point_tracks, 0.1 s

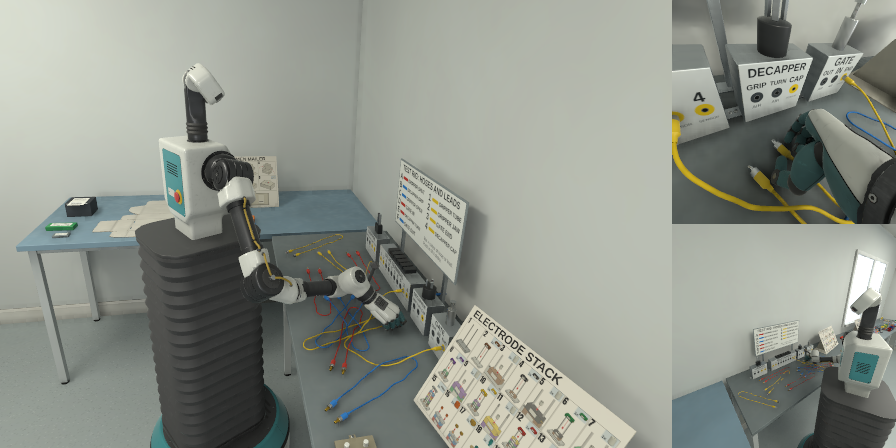R 189 336 1464, 22 72 65, 81 25 -54, 11, tips 17 28 106, 18 66 108, 7 43 74, -10 41 66, -22 39 60. Base. Camera 846, 4 -93 -37
0: (385.9, 300.8, 1.385)
1: (386.8, 320.6, 1.472)
2: (394.9, 324.1, 1.455)
3: (0.017, 0.028, 0.106)
4: (0.018, 0.066, 0.108)
5: (0.007, 0.043, 0.074)
6: (-0.010, 0.041, 0.066)
7: (-0.022, 0.039, 0.060)
base: (0.000, 0.000, 0.000)

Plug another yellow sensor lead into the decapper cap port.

0: (385.4, 303.1, 1.388)
1: (386.3, 322.8, 1.475)
2: (394.5, 326.3, 1.458)
4: (0.017, 0.065, 0.107)
5: (0.007, 0.044, 0.074)
6: (-0.010, 0.041, 0.065)
7: (-0.021, 0.039, 0.059)
